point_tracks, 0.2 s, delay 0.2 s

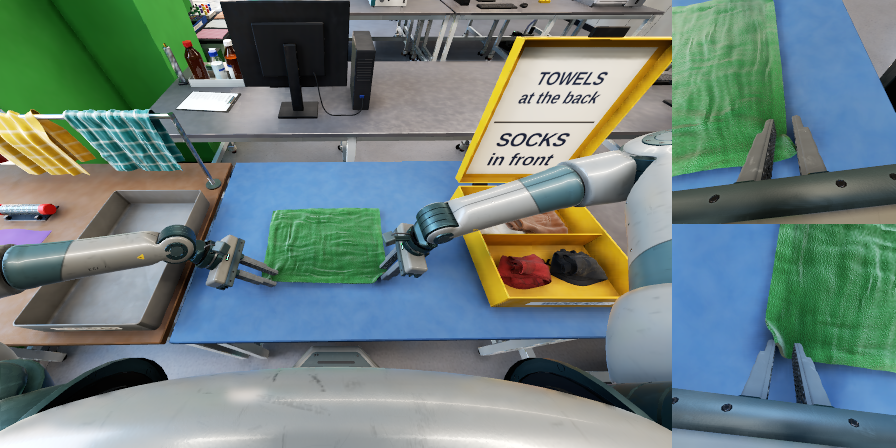R 149 143 675, -25 56 79, 0 -82 58, 24. L -188 159 663, 64 45 62, 0 82 -58, 24. Base. Head 0 54. Camera 656, 0 -58 -81
0: (404.0, 252.2, 0.580)
1: (385.3, 277.3, 0.662)
2: (383.5, 263.7, 0.687)
10: (233.9, 263.2, 0.588)
11: (270.1, 284.0, 0.650)
12: (272.6, 269.8, 0.676)
base: (0.000, 0.000, 0.000)
head: (0.000, 0.949)

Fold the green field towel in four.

0: (404.3, 254.5, 0.576)
1: (385.5, 279.5, 0.658)
2: (383.7, 265.7, 0.683)
10: (232.3, 264.3, 0.581)
11: (267.6, 285.7, 0.646)
12: (270.2, 271.4, 0.671)
